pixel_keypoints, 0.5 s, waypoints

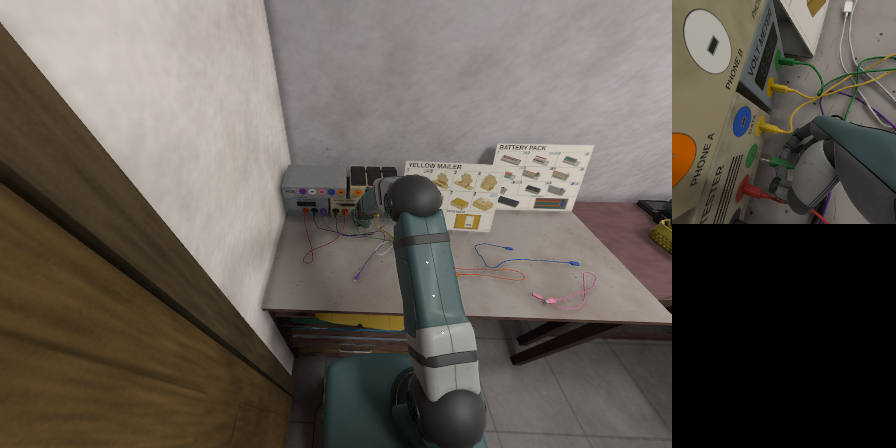R 76 -22 1005, -56 -6 82, 66 57 49, 1, tips 18 35 106, 21 56 109, 6 46 62. Base. Camera 757, 0 -68 -74

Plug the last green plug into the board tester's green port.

R534491502515489505516491500t501508496i500491494m500500500 B500500500
